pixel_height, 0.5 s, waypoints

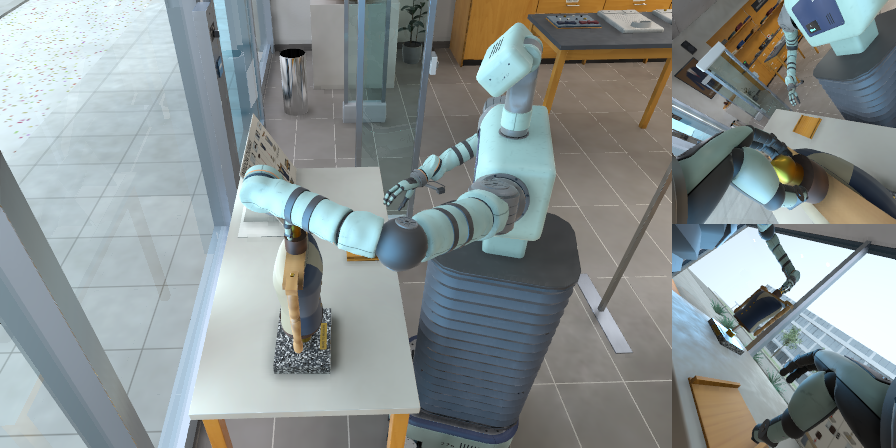R 187 1021 1322, -53 77 -37, -63 -64 -44, 64, tips 13 1 105, 20 78 105, 5 78 105. L -101 721 846, 1 100 -1, -33 0 -94, 36, tips 13 -15 105, 21 -64 106, 6 -64 106. Base. Camera 1142, -1 64 77, 100 1 0

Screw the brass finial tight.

R393204121500500500501t500500500i500500500m500501500 L294228420500385501501t500500500i500500500m500500500 B500500500
